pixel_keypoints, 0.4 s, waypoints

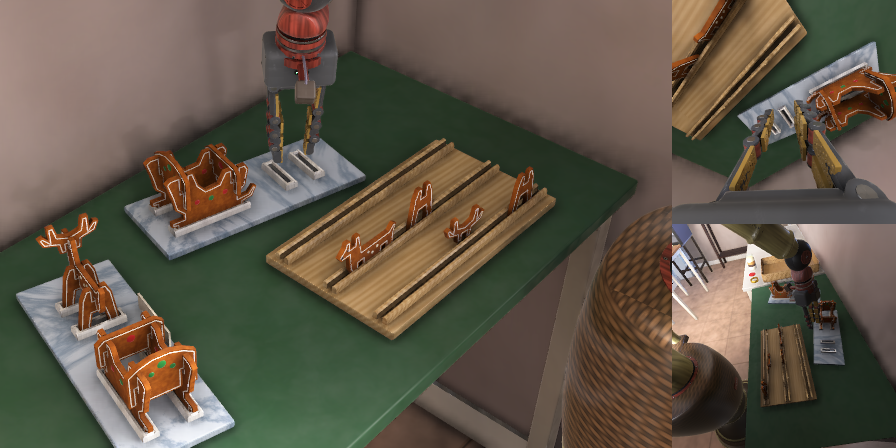R -60 -115 1523, -8 65 76, -99 6 -16, 32. Camera 997, 4 -78 -63

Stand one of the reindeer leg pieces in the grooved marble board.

R520303489541395488505384500
